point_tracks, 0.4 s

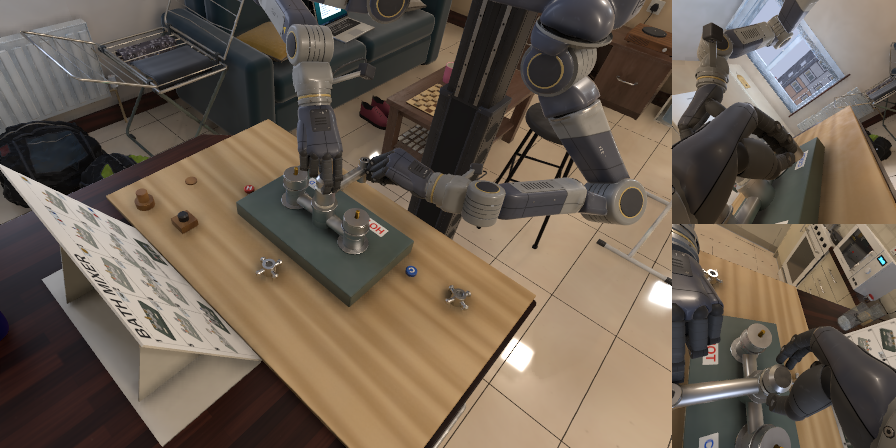R -19 -89 820, -6 69 72, 22 72 -66, 41, tips 15 19 125, 24 74 125, 6 74 125, -10 41 63, -22 40 56. L 83 -102 911, -65 17 74, 53 80 28, 0, tips 15 -42 124, 24 -52 125, 6 -50 125, -10 -41 61, -22 -40 55. Base. Camera 713, 7 -68 -73
0: (328.4, 123.1, 0.733)
1: (321.9, 166.7, 0.840)
2: (328.5, 187.0, 0.800)
3: (0.015, 0.019, 0.125)
4: (0.024, 0.074, 0.125)
5: (0.006, 0.074, 0.125)
6: (-0.010, 0.041, 0.063)
7: (-0.022, 0.040, 0.056)
10: (418.1, 159.5, 0.822)
11: (376.0, 179.0, 0.914)
12: (371.3, 171.3, 0.908)
13: (0.015, -0.042, 0.124)
14: (0.024, -0.052, 0.125)
15: (0.006, -0.050, 0.125)
16: (-0.010, -0.041, 0.061)
17: (-0.022, -0.040, 0.055)
base: (0.000, 0.000, 0.000)

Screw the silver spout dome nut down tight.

0: (327.0, 122.7, 0.733)
1: (313.0, 169.1, 0.833)
2: (336.5, 183.5, 0.807)
6: (-0.010, 0.041, 0.065)
7: (-0.022, 0.040, 0.058)
10: (417.8, 159.6, 0.822)
11: (375.8, 179.2, 0.914)
12: (371.0, 171.2, 0.908)
13: (0.015, -0.046, 0.123)
14: (0.022, -0.050, 0.124)
15: (0.006, -0.048, 0.124)
17: (-0.021, -0.040, 0.055)
